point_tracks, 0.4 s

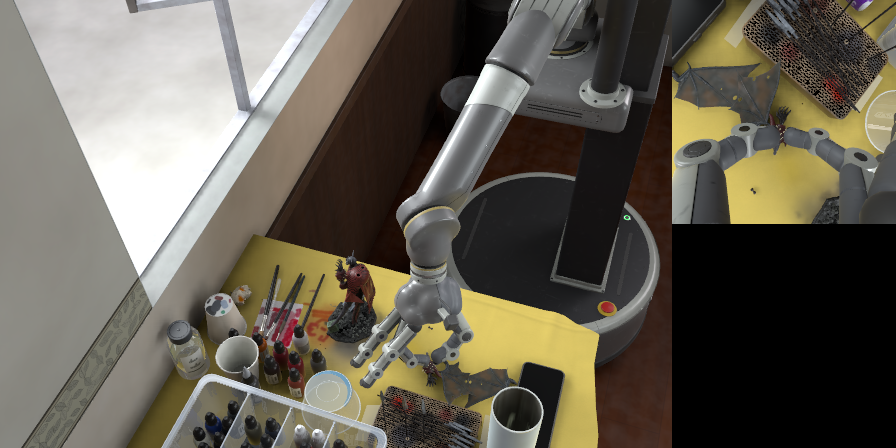R 165 245 1387, 6 90 43, -97 16 -20, 3, tips 0 -17 158, 30 123 158, 0 10 160, -30 123 158. Camera 1253, -8 -66 -75
0: (427.7, 303.3, 1.335)
1: (434.4, 360.1, 1.389)
2: (421.9, 362.7, 1.385)
3: (0.000, -0.017, 0.158)
4: (0.030, 0.123, 0.158)
5: (0.000, 0.010, 0.160)
6: (-0.030, 0.123, 0.158)

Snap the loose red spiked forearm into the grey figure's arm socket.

0: (435.7, 299.6, 1.334)
1: (441.4, 356.7, 1.388)
2: (430.5, 359.0, 1.384)
3: (0.000, -0.010, 0.158)
4: (0.030, 0.125, 0.157)
5: (0.000, 0.007, 0.160)
6: (-0.030, 0.125, 0.157)
